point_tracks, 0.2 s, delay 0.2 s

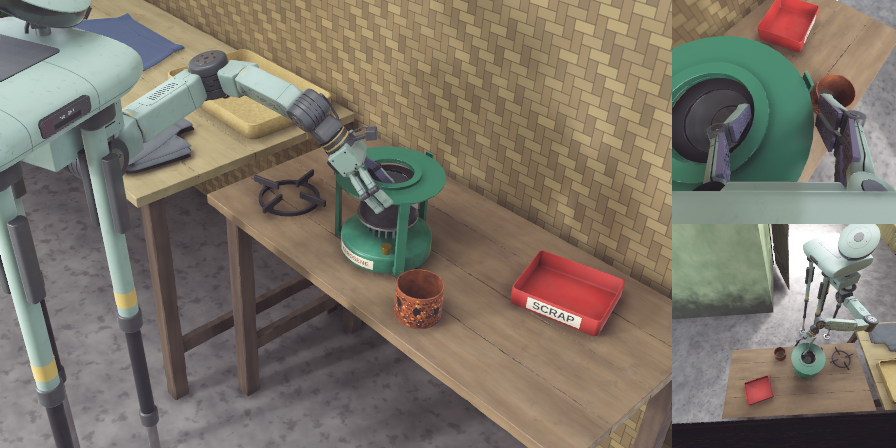R 106 -69 1743, 66 68 32, -18 56 -81, 83. Base. Camera 1901, 2 -82 -58
0: (347.3, 152.3, 1.706)
1: (386.9, 179.1, 1.785)
2: (380.4, 204.1, 1.702)
base: (0.000, 0.000, 0.000)

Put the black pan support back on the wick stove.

0: (345.8, 139.0, 1.691)
1: (385.5, 165.5, 1.774)
2: (379.9, 191.4, 1.686)
